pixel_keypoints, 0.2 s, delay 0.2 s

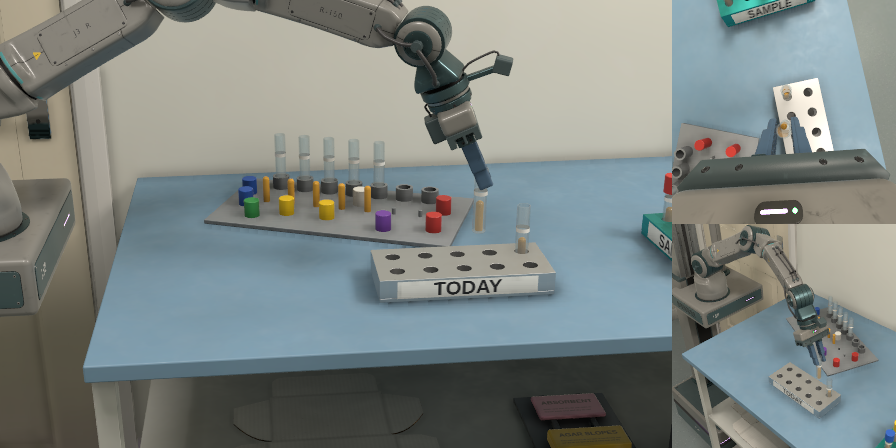R 212 -68 1473, 41 85 34, -4 39 -92, 19. Base. Camera 1492, -1 -93 -38

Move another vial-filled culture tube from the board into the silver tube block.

R633349464664456461665469463 B500500500
